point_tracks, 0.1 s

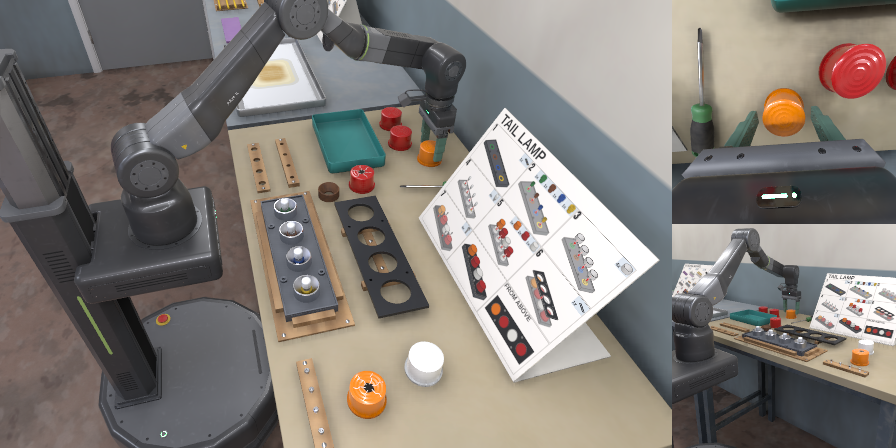R 246 -198 1258, 0 73 69, -25 -66 71, 76. Base. Camera 760, 0 -73 -69
0: (437.1, 104.7, 1.176)
1: (437.6, 156.9, 1.224)
2: (423.4, 136.3, 1.292)
base: (0.000, 0.000, 0.000)

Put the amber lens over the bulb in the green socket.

0: (436.9, 105.1, 1.177)
1: (435.7, 154.6, 1.233)
2: (424.9, 139.0, 1.285)
